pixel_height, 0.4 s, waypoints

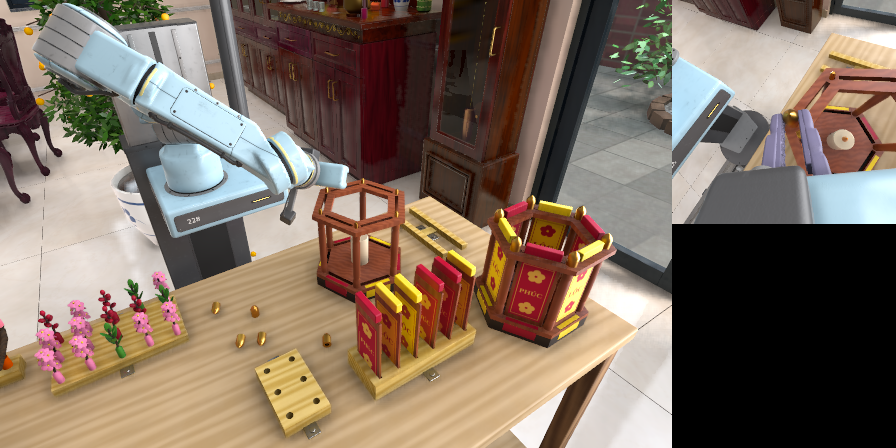R -49 392 747, 29 55 78, 94 0 -35, 15. Camera 615, -2 57 82, 100 4 0

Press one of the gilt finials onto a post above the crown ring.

R320177217502500499486
